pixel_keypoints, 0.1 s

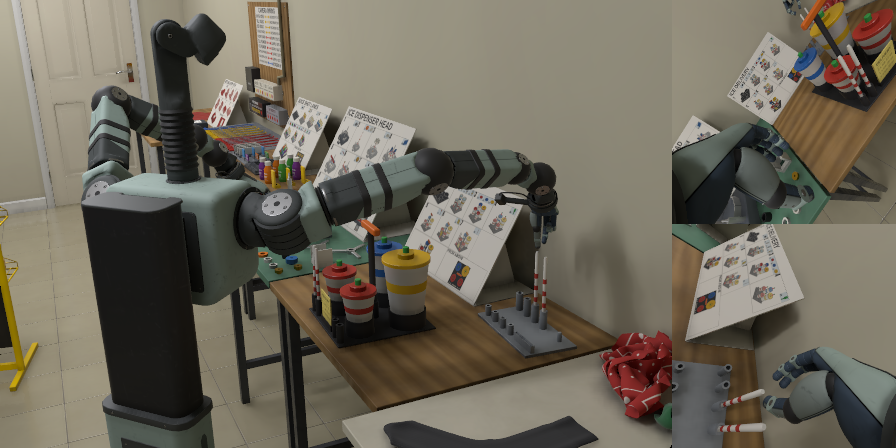R 474 40 1738, 5 95 32, 44 -30 85, 20, tips 13 23 104, 20 56 106, 5 56 105, -8 34 55. L -209 -27 2010, 5 94 33, -97 13 -22, 54, tips 13 -6 104, 18 -72 106, 3 -73 105, -10 -73 102. Base. Camera 813, -5 -95 -31

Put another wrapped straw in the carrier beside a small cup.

R702450500699527502702520499t500500500m500500500r500500500 L418420500t500500500i500500500m500500500r500501500 B500500500
